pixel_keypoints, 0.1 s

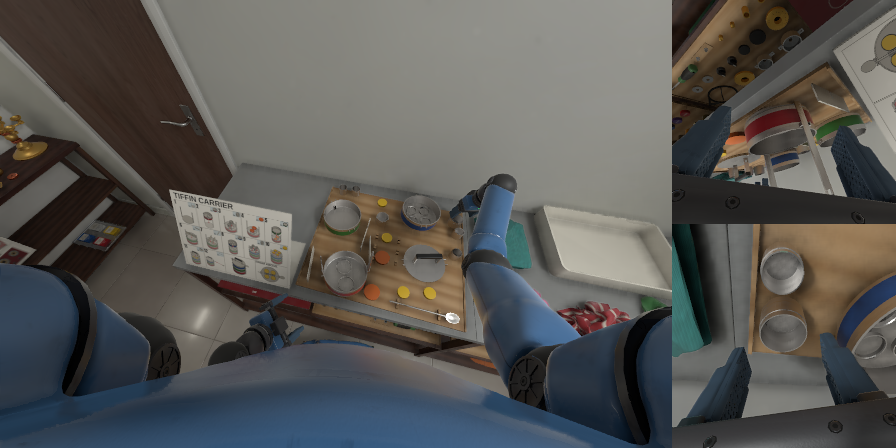R 502 -42 902, -2 33 94, -100 6 -4, 65. L -134 262 661, 36 -7 93, -47 -88 12, 94. Base. Camera 819, 0 -55 -84

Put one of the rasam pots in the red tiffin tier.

R640466510 L427664501445606501462659501 B500500500
